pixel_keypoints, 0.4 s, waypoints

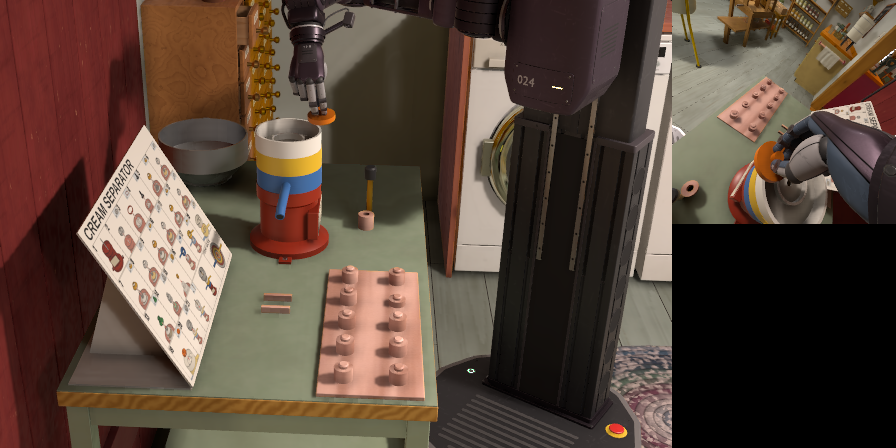R -29 -216 1790, 12 84 53, -7 54 -84, 6, tips 13 30 104, 20 50 105, 5 48 105, -9 35 48, -18 35 43. Base. Camera 892, 2 -89 -45

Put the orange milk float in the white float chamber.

R442254506453341503451348506t501510496i498492497m500495497r500500500l500500500
